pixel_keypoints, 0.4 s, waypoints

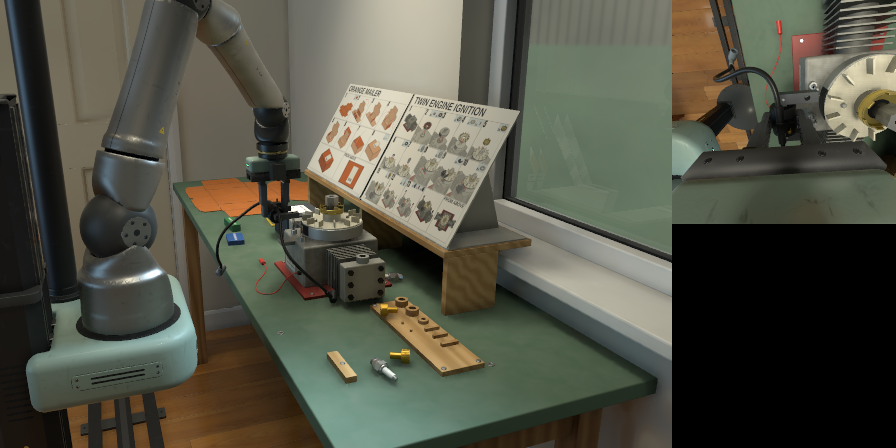R -137 -30 1364, 0 96 28, 93 -11 35, 35. Base. Camera 539, 0 -96 -29

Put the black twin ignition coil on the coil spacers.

R445408508437488510456484506 B500500500
